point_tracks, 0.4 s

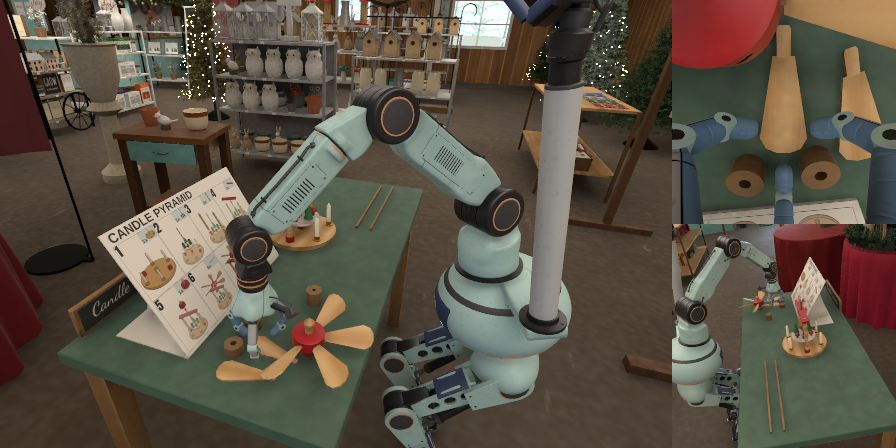R -167 251 810, -2 88 47, -84 24 -48, 54, tips 0 -35 136, 30 17 136, -30 17 136. Base. Camera 624, 2 -88 -47
0: (253.4, 295.2, 0.754)
1: (273.7, 332.7, 0.828)
2: (241.6, 345.9, 0.792)
3: (0.000, -0.035, 0.136)
4: (0.030, 0.017, 0.136)
5: (-0.030, 0.017, 0.136)
base: (0.000, 0.000, 0.000)

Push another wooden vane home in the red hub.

0: (254.4, 301.7, 0.762)
1: (273.2, 338.8, 0.834)
2: (244.1, 351.1, 0.802)
3: (0.000, -0.032, 0.134)
4: (0.027, 0.015, 0.135)
5: (-0.027, 0.015, 0.135)
